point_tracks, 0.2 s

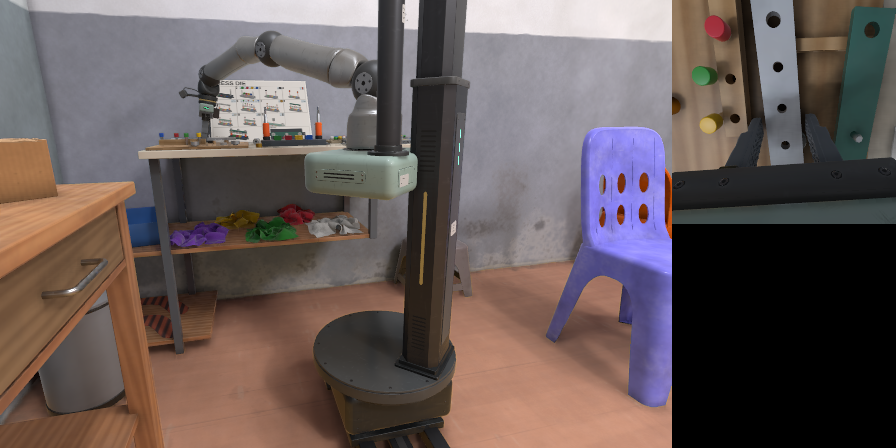R -497 -327 1410, -16 96 21, -27 -25 93, 45. Base. Camera 876, -1 -97 -26
0: (206.4, 103.8, 1.385)
1: (203.2, 136.8, 1.379)
2: (204.2, 136.3, 1.440)
base: (0.000, 0.000, 0.000)

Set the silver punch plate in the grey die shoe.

0: (206.5, 104.7, 1.385)
1: (203.3, 137.6, 1.380)
2: (204.3, 137.1, 1.440)
